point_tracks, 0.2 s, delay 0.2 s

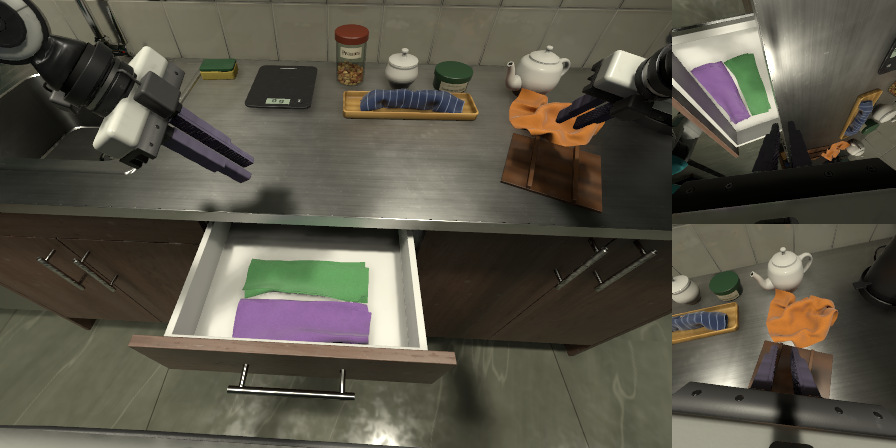R 461 -206 591, 6 -1 100, 93 37 -5, 24. L -142 -85 454, 58 35 74, 5 -92 40, 16. Base. Head 3 52. Camera 1344, 0 -61 -79
0: (627.1, 91.5, 0.471)
1: (560.6, 113.6, 0.592)
2: (582.5, 121.5, 0.590)
10: (160.1, 117.6, 0.366)
11: (242.5, 156.0, 0.461)
12: (238.4, 176.3, 0.447)
base: (0.000, 0.000, 0.000)
head: (0.052, 0.909)

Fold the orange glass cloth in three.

0: (624.1, 96.1, 0.476)
1: (562.0, 112.2, 0.596)
2: (580.1, 126.1, 0.595)
10: (160.4, 117.8, 0.366)
11: (242.8, 156.1, 0.461)
12: (238.6, 176.5, 0.447)
head: (0.051, 0.907)
